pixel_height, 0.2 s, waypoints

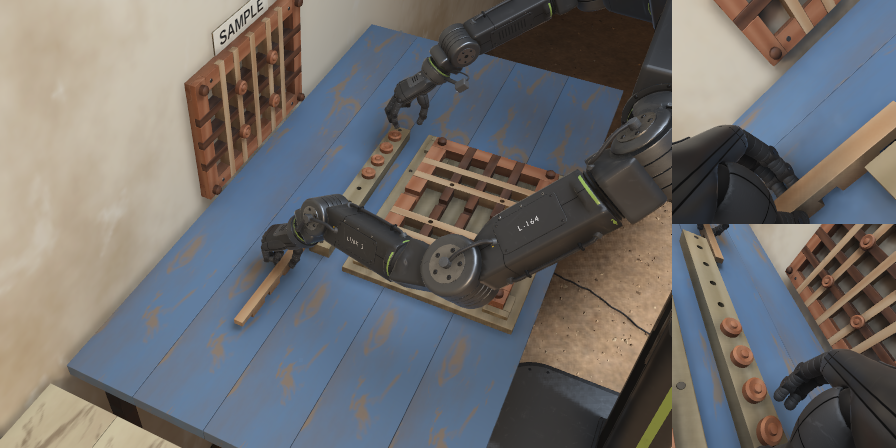R 172 1015 1338, 0 100 0, -99 0 -14, 39, tips 13 13 105, 20 65 105, 6 66 105, -8 34 55, -18 34 49. L -86 1080 981, 0 100 0, 89 0 -45, 15, tips 13 -22 104, 20 -50 105, 5 -50 106, -8 -33 56, -18 -33 50. Base. Camera 1102, 1 71 71, 100 -1 0

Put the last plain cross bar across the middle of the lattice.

R407120087500500500501t500500500i500500500m500500500r500500500l500500500 L283259021500500500485t502481494i499508497m500506497r500500498l500500499 B500500500
